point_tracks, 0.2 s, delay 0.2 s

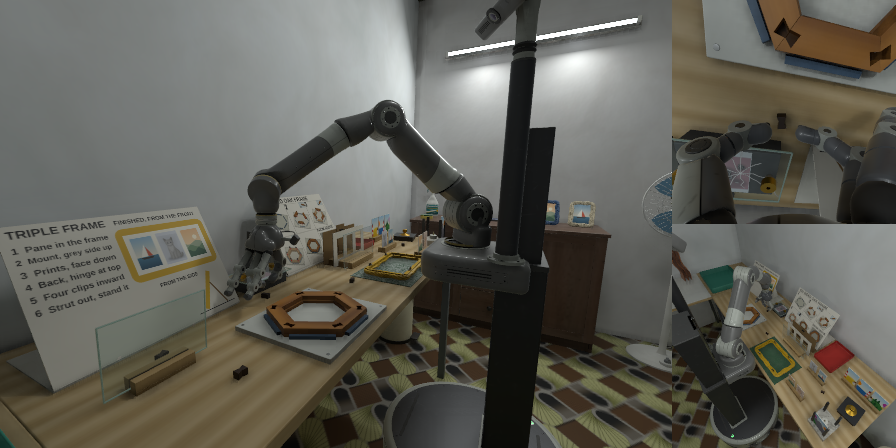R -200 174 910, -2 99 12, -39 11 -92, 28, tips 0 -27 158, 30 123 158, 0 25 160, -30 124 157. Base. Camera 361, 0 -99 -16
0: (265.7, 242.4, 0.896)
1: (270.9, 280.9, 0.932)
2: (261.1, 285.6, 0.888)
3: (0.000, -0.027, 0.158)
4: (0.030, 0.123, 0.158)
5: (0.000, 0.025, 0.160)
6: (-0.030, 0.124, 0.157)
base: (0.000, 0.000, 0.000)

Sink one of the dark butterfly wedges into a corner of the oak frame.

0: (263.8, 242.5, 0.896)
1: (269.3, 280.4, 0.936)
2: (260.5, 285.6, 0.891)
4: (0.030, 0.125, 0.157)
6: (-0.030, 0.125, 0.157)
